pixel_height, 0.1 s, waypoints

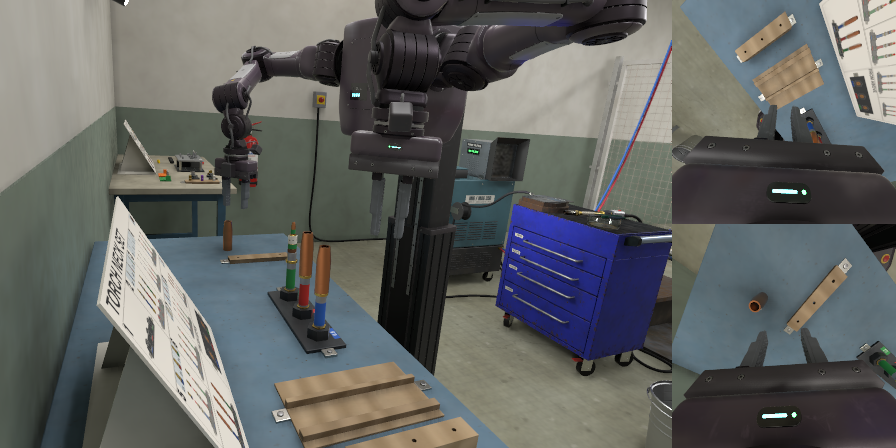R -259 278 1215, 1 100 -1, 92 -1 -40, 48. L 80 148 572, 0 100 0, -98 0 22, 20. Base. Camera 434, 2 25 97, 100 -8 0

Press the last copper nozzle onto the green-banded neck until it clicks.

R228207128501518501500 L386226286500500500500 B500500500
